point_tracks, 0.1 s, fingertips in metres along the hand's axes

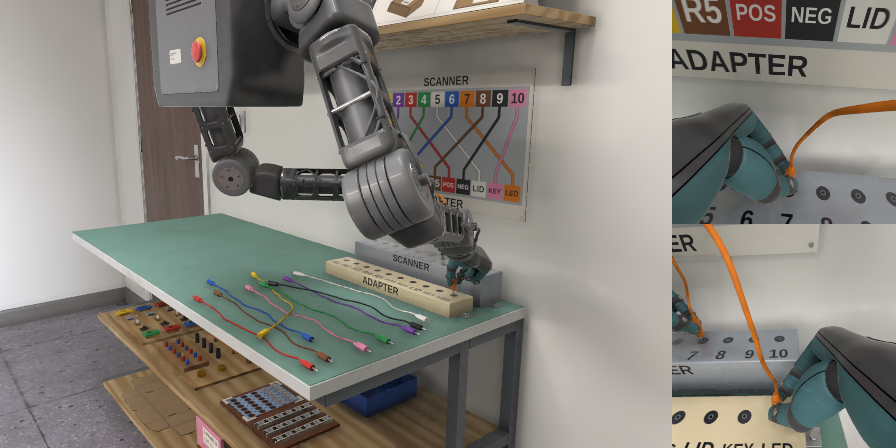R 268 124 1245, -22 70 68, 92 -8 38, 1, tips 15 33 125, 16 54 126, 6 45 63, -10 43 56. L 263 53 1407, 48 87 -13, -53 16 -84, 0, tips 16 -38 125, 16 -59 126, 6 -45 63, -10 -43 56. Base. Camera 444, 0 -98 -20
0: (477.2, 242.8, 1.163)
1: (451.9, 279.8, 1.241)
2: (460.0, 278.6, 1.249)
3 thumb: (0.015, 0.033, 0.125)
4 index: (0.016, 0.054, 0.126)
5 middle: (0.006, 0.045, 0.063)
6 ring: (-0.010, 0.043, 0.056)
10: (416.2, 202.7, 1.423)
11: (438.7, 244.9, 1.399)
12: (441.6, 243.4, 1.416)
13 thumb: (0.016, -0.038, 0.125)
14 index: (0.016, -0.059, 0.126)
15 middle: (0.006, -0.045, 0.063)
16 ring: (-0.010, -0.043, 0.056)
base: (0.000, 0.000, 0.000)

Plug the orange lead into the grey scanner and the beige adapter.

0: (477.4, 240.0, 1.162)
1: (452.3, 277.2, 1.240)
2: (459.9, 276.1, 1.248)
3 thumb: (0.016, 0.050, 0.119)
4 index: (0.018, 0.046, 0.123)
6 ring: (-0.010, 0.043, 0.057)
10: (416.2, 203.0, 1.423)
11: (438.6, 245.2, 1.399)
12: (441.6, 243.7, 1.416)
13 thumb: (0.016, -0.051, 0.121)
14 index: (0.018, -0.047, 0.122)
